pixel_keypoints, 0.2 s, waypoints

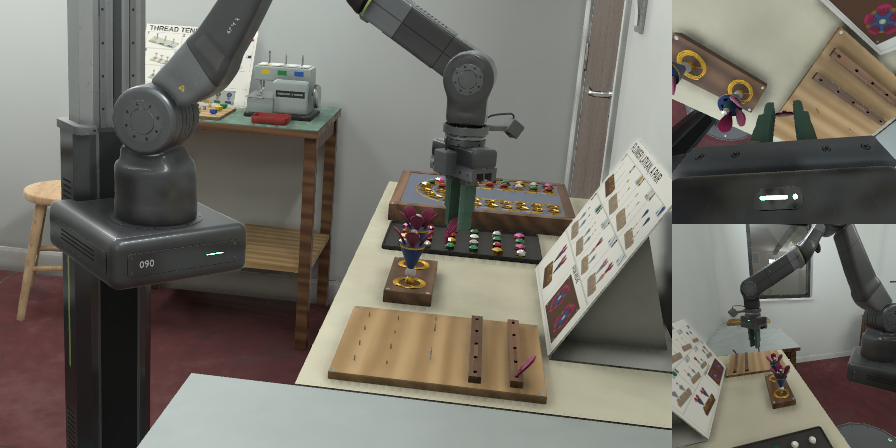R 192 -7 1512, -5 96 26, 48 25 -84, 23. Base. Camera 538, 6 -96 -27

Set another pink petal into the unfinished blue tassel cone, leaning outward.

R612358532597463529613471534 B500500500
